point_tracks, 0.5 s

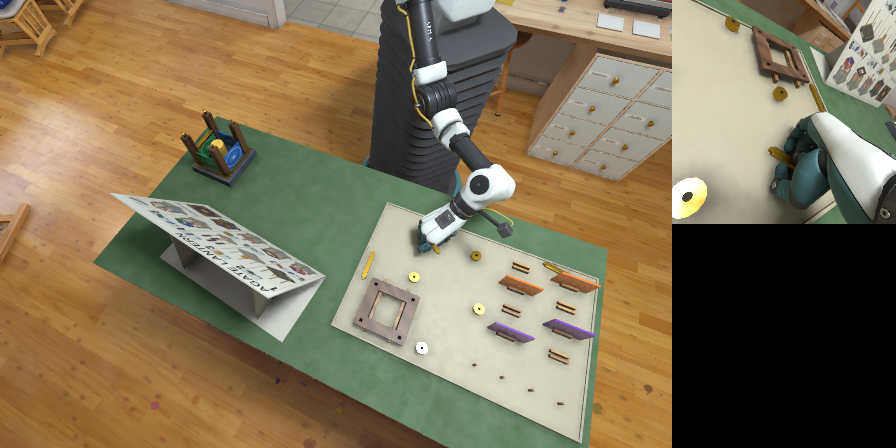R 259 61 886, 4 47 88, -89 41 -18, 8, tips 18 31 106, 18 63 107, 6 43 74, -10 40 66, -21 39 59. Base. Camera 823, -4 -47 -88
0: (442.6, 225.1, 0.780)
1: (435.8, 243.6, 0.888)
2: (427.2, 247.9, 0.883)
3: (0.018, 0.031, 0.106)
4: (0.018, 0.063, 0.107)
5: (0.006, 0.043, 0.074)
6: (-0.010, 0.040, 0.066)
7: (-0.021, 0.039, 0.059)
base: (0.000, 0.000, 0.000)

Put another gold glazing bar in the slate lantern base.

0: (442.5, 225.2, 0.780)
1: (434.7, 244.1, 0.888)
2: (428.3, 247.4, 0.884)
3: (0.017, 0.036, 0.106)
4: (0.018, 0.059, 0.108)
